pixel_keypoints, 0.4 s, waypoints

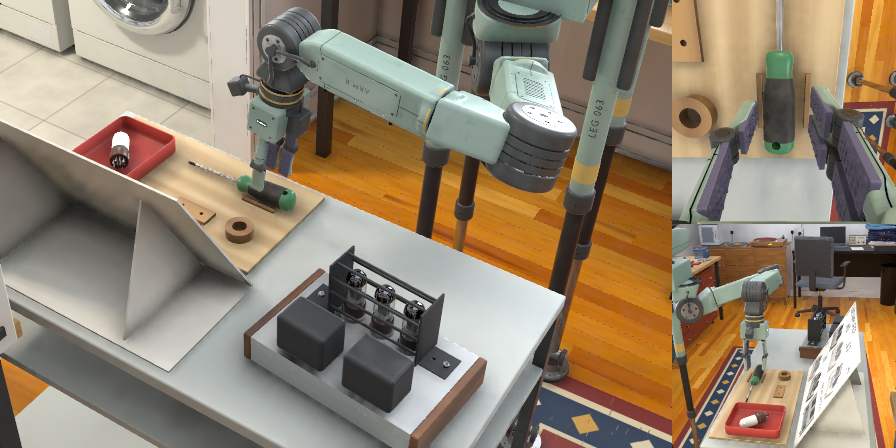R -104 -82 1587, -16 70 70, 52 -54 66, 44. Base. Camera 1037, 4 -76 -65

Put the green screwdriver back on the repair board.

R467251469430366464468320480 B500500500
